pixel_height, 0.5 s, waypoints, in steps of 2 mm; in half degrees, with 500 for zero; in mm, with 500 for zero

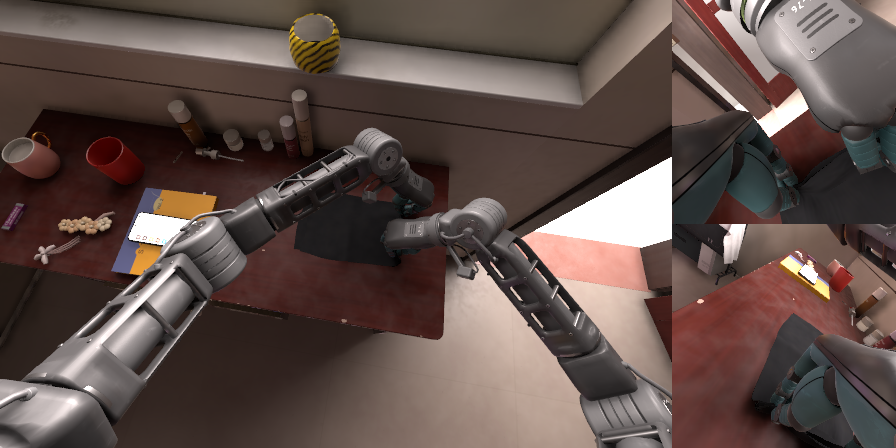R 139 662 189, 1 100 0, -98 1 20, 0, tips 14 37 125, 22 51 126, 4 51 126, -12 47 122. L 177 663 292, 0 100 -1, -98 0 21, 0, tips 15 -30 124, 21 -44 124, 5 -45 124, -13 -47 121. Camera 1450, 0 93 36, 100 0 0

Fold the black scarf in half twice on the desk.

R382243413498500492501t502517495i499490496m501495498r500500500 L395201413499500492500t500487497i499505498m500501499r500499501
